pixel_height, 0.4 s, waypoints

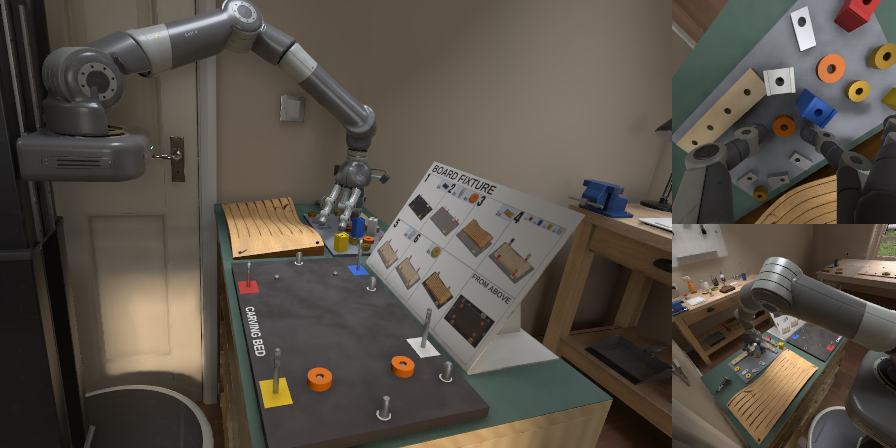R 75 359 1147, 0 100 0, -45 0 -90, 43, tips 0 -34 176, 30 124 157, 0 32 178, -30 125 156. Base. Camera 407, 3 32 95, 100 -9 0

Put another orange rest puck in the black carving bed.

R349223031500500500491t500505500i500500501m500496500r500500500
